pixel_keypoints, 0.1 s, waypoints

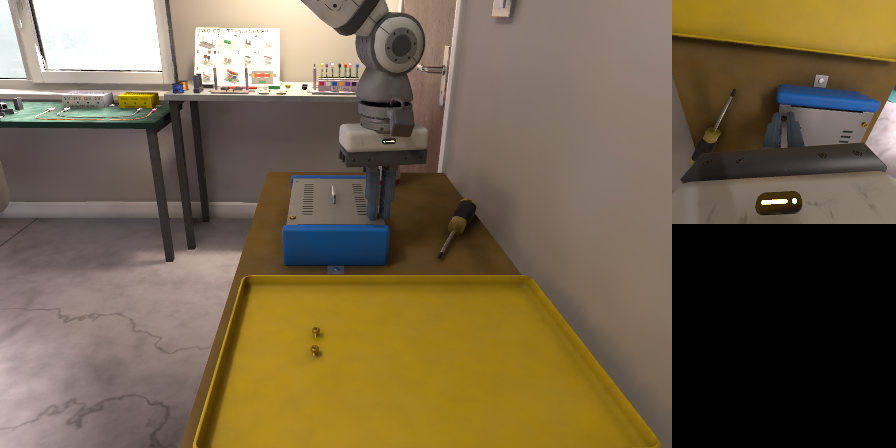R 61 -20 674, -2 91 41, -98 7 -21, 7. Camera 332, 2 -91 -41

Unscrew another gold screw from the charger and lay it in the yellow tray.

R547352498546474504537479494
